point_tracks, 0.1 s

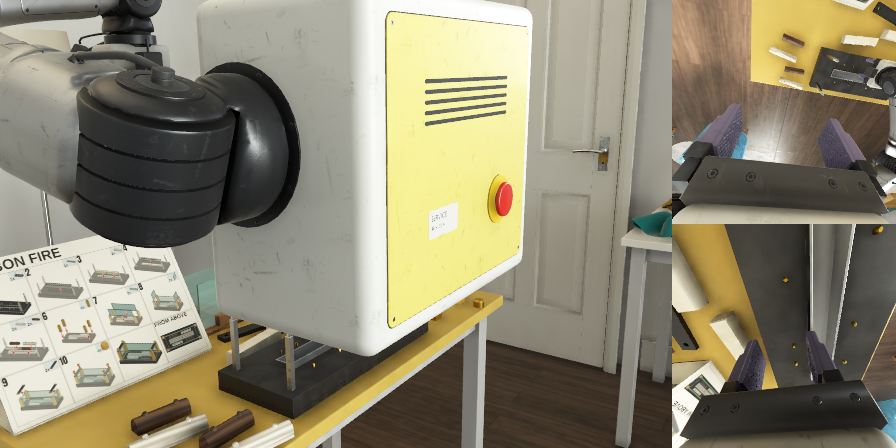R -70 184 1293, 3 97 23, 82 11 -57, 52. L -283 -148 904, 3 97 23, 61 -20 77, 94. Base. Camera 1369, -3 -97 -23
0: (298.6, 256.3, 1.266)
1: (287.3, 309.5, 1.314)
2: (314.8, 316.2, 1.273)
10: (128.8, 32.0, 0.876)
11: (169.5, 116.8, 0.948)
12: (101.6, 122.4, 0.860)
base: (0.000, 0.000, 0.000)

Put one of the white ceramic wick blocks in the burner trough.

0: (271.2, 254.1, 1.272)
1: (260.8, 307.0, 1.320)
2: (288.2, 313.3, 1.281)
10: (128.7, 31.9, 0.876)
11: (169.4, 116.7, 0.948)
12: (101.6, 122.4, 0.860)
